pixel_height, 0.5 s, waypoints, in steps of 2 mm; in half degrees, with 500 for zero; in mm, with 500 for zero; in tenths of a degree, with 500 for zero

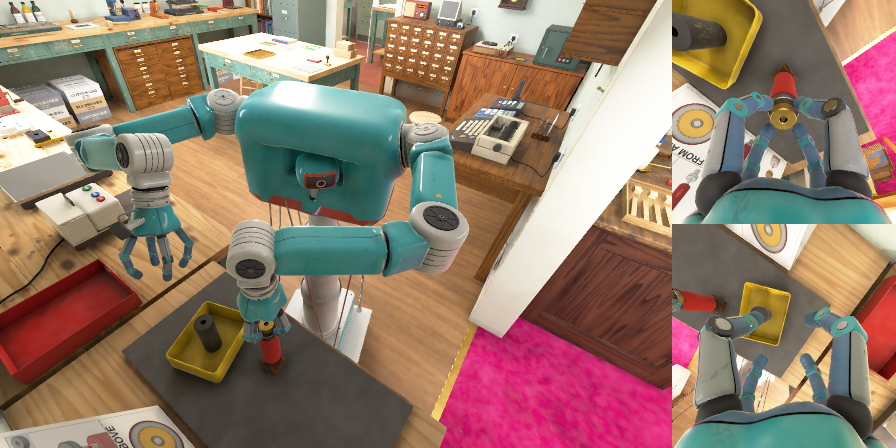R -315 475 390, -2 92 -39, -67 28 69, 62, tips 0 -38 123, 37 0 123, 0 38 124, -38 0 123. L -109 552 318, -1 100 2, 47 -1 88, 34, tips 0 24 124, 24 0 124, 0 -24 123, -23 0 123. Base. Camera 1595, 3 67 74, 100 -5 0

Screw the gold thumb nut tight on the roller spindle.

R160266560500500500501t500500500i500500501m500500500r500500500 L266323522501376498501t500500500i500500500m500500500r500500500 B500500501
